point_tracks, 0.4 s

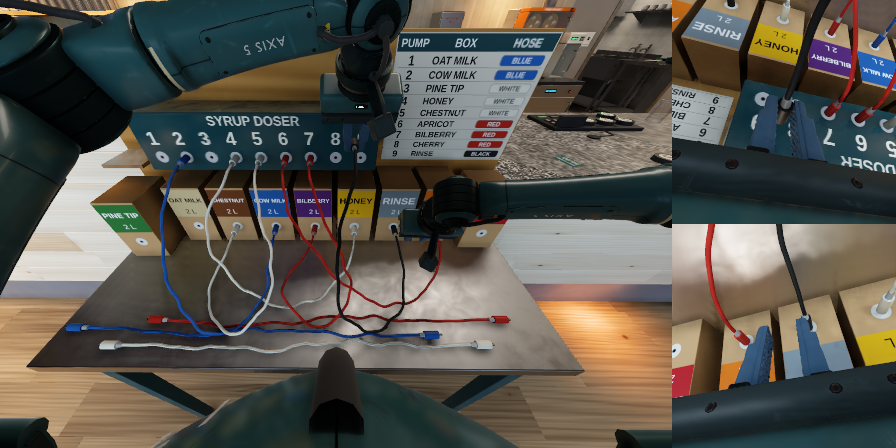R 190 30 537, 5 30 95, -100 -4 6, 26. L 34 -149 414, 0 32 95, -100 1 0, 14. Base. Head 0 41. Camera 1302, 0 -75 -66
0: (432.6, 219.4, 0.422)
1: (423.9, 235.8, 0.535)
2: (404.5, 234.9, 0.538)
10: (360.5, 83.4, 0.300)
11: (344.3, 142.4, 0.413)
12: (362.8, 142.3, 0.414)
base: (0.000, 0.000, 0.000)
head: (0.001, 0.721)

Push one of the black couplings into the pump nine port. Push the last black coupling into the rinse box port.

0: (477.6, 233.3, 0.362)
1: (464.3, 251.7, 0.469)
2: (441.1, 247.3, 0.479)
10: (381.1, 99.4, 0.320)
11: (363.9, 151.5, 0.433)
12: (374.2, 151.4, 0.433)
